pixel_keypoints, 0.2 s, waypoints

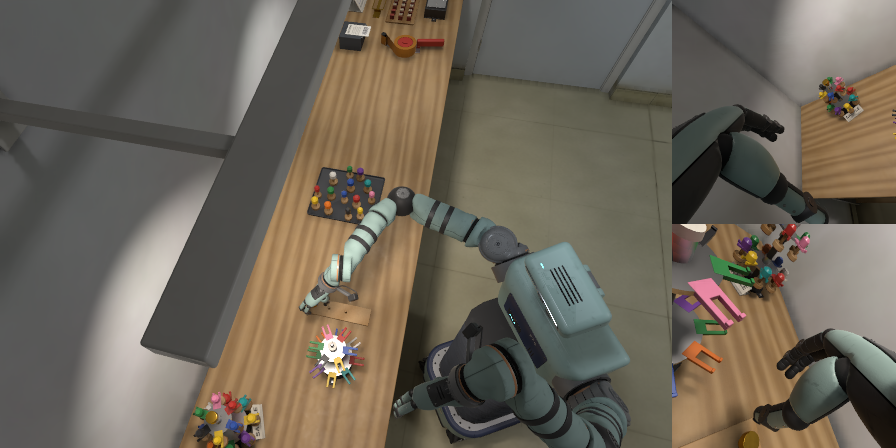R -59 259 1372, 5 50 87, -90 39 -17, 43, tips 13 11 105, 17 67 105, 3 67 105. L 158 316 797, 6 49 87, 95 -28 10, 81, tips 13 10 103, 18 -89 104, 3 -90 105. Base. Camera 1498, -6 -49 -87

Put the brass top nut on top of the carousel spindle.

R475597530486609529470626526t500499500i500500500m500500500 L595743500612746500560773500 B500500500
